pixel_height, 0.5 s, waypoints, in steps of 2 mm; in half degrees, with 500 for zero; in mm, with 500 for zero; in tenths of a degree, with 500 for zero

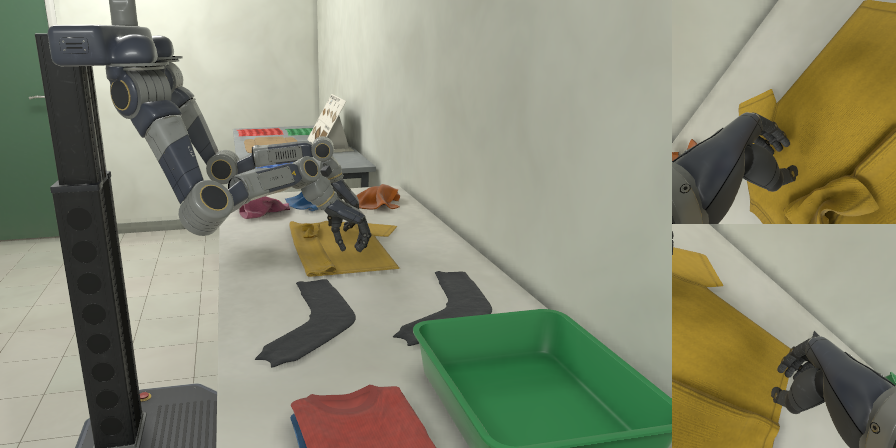R 31 517 1412, 4 100 -1, 99 -4 16, 23, tips 15 28 124, 21 66 125, 4 66 125, -13 66 122, -28 69 109. L 2 544 1675, -30 95 2, -95 -30 4, 31, tips 15 -24 125, 21 -70 126, 4 -70 125, -13 -70 121, -28 -72 109. Base. Camera 1377, 0 31 95, 100 1 0

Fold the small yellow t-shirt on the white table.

R349244430500500501500t500499499i500500500m500501500r500500500l500500500 L332212436500495488505t500503500i500498500m500498500r500498500l500497500 B500500500
